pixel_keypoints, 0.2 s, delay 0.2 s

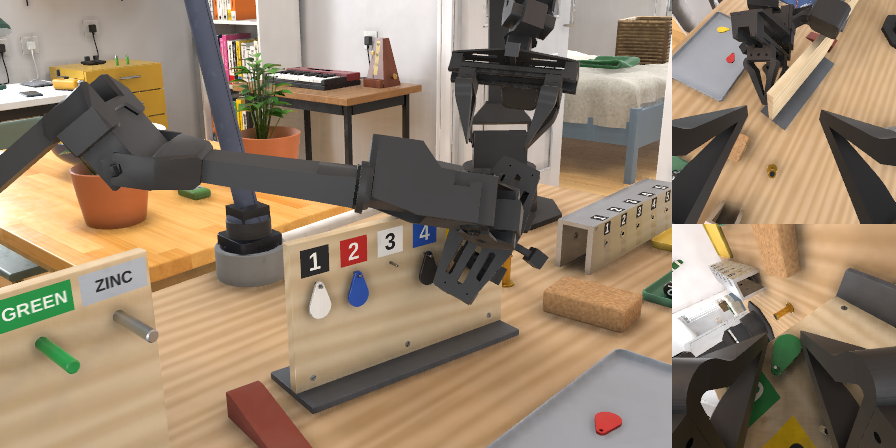R 182 28 838, 30 23 93, -49 87 -5, 30. L 188 -100 869, -27 91 -31, -92 -16 35, 66. Camera 402, -3 -95 -32

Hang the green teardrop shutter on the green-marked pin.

R647499498671502498646570498 L679241500623364500697377500
